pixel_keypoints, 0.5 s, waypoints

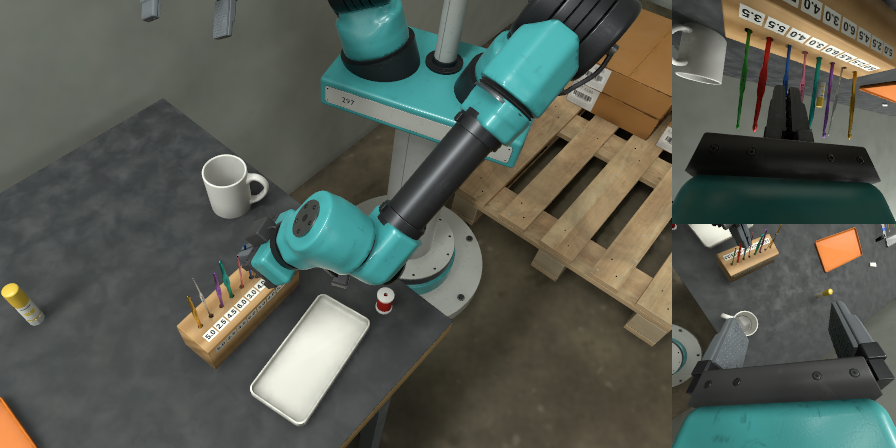R -202 -279 752, -8 99 8, -75 -1 -66, 94. L -123 50 818, -62 21 76, -40 75 -53, 3. Camera 823, 1 -60 -80

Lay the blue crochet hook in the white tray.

L461514477412546481418531478
